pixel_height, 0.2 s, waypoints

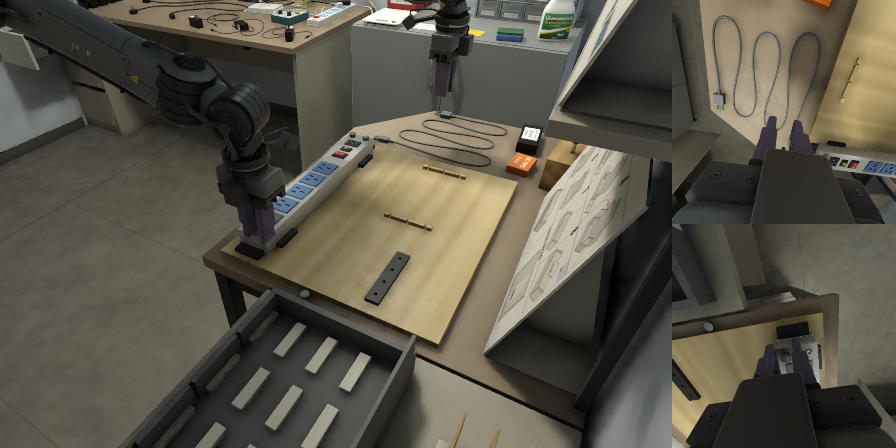R -142 471 573, -1 100 0, -86 0 51, 24. L 227 389 955, 0 100 -1, -51 0 -86, 22. Base. Camera 531, -2 63 78, 100 3 0

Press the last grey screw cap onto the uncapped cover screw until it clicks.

R258229060500500500505 L443087142 B500500500
